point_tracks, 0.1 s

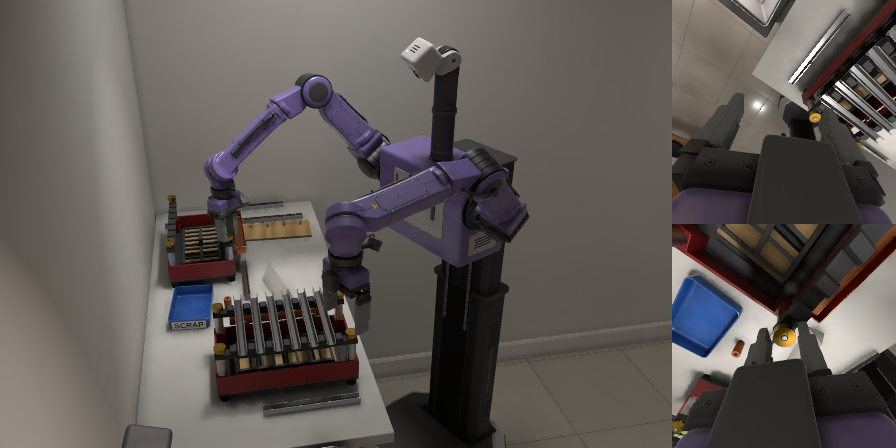R -315 29 1986, 1 89 46, 52 -40 76, 34. L 20 186 1404, 1 89 46, -59 -37 72, 94. Base. Camera 1975, -1 -89 -46
0: (222.8, 195.5, 1.931)
1: (220.3, 237.0, 1.966)
2: (232.2, 229.4, 2.007)
10: (344.7, 263.7, 1.348)
11: (328.6, 301.6, 1.445)
12: (362.2, 327.4, 1.363)
base: (0.000, 0.000, 0.000)

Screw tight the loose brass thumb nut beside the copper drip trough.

0: (222.9, 195.7, 1.931)
1: (225.9, 237.7, 1.962)
2: (227.2, 228.9, 2.010)
10: (344.6, 263.6, 1.349)
11: (328.5, 301.6, 1.445)
12: (362.2, 327.3, 1.363)
